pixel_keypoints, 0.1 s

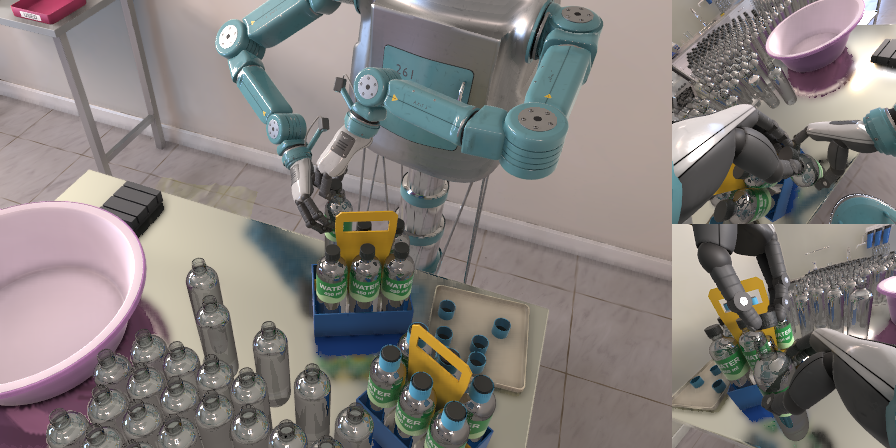R 1 -19 1226, 74 65 18, -41 64 -65, 51, tips 16 13 124, 22 79 125, 4 80 125. L -5 -81 1152, -2 48 87, 61 -69 40, 20, tips 15 -29 124, 21 -63 125, 4 -65 125. Base. Camera 1003, 2 -71 -71

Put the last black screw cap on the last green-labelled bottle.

R457428500504472496493497504t501522496i499484497m500491498 L501385502503433500494445505t502478493i499514495m501509496 B500500500
